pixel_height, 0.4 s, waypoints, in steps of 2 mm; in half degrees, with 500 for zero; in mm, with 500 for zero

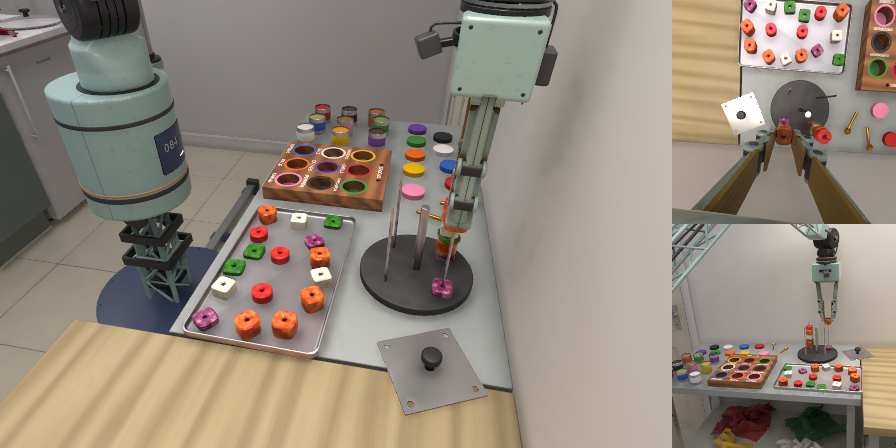R 174 320 489, 0 100 0, 26 0 97, 31. Camera 1365, 1 59 81, 100 -1 0

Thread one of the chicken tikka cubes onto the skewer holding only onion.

R451244486500500500497
